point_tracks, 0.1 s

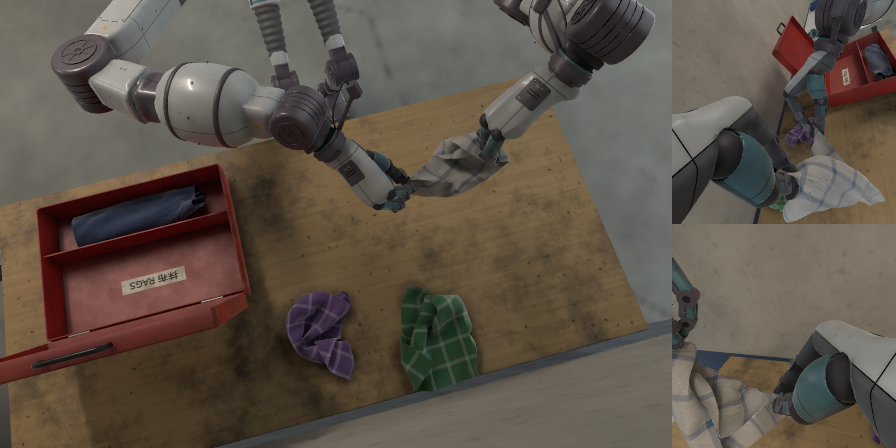R 135 -74 960, 67 4 74, 30 90 -32, 0, tips 22 50 154, 28 65 155, 7 59 154. L 270 -140 874, -2 35 94, 75 -61 25, 0, tips 20 -48 153, 30 -64 155, 6 -63 153. Base. Camera 2020, -4 -29 -96
0: (366.3, 177.3, 0.871)
1: (403.6, 179.7, 0.963)
2: (407.1, 188.9, 0.957)
3: (0.022, 0.050, 0.154)
4: (0.028, 0.065, 0.155)
5: (0.007, 0.059, 0.154)
10: (514.5, 102.9, 0.762)
11: (493.9, 139.4, 0.877)
12: (486.2, 145.9, 0.872)
13: (0.020, -0.048, 0.153)
14: (0.030, -0.064, 0.155)
15: (0.006, -0.063, 0.153)
base: (0.000, 0.000, 0.000)

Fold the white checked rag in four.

0: (364.9, 167.2, 0.825)
1: (396.8, 176.6, 0.926)
2: (400.5, 186.0, 0.919)
3: (0.025, 0.084, 0.139)
4: (0.029, 0.041, 0.145)
5: (0.007, 0.050, 0.148)
10: (517.6, 104.3, 0.771)
11: (496.4, 139.8, 0.886)
12: (489.4, 146.8, 0.881)
13: (0.025, -0.077, 0.140)
14: (0.029, -0.039, 0.144)
15: (0.007, -0.054, 0.149)
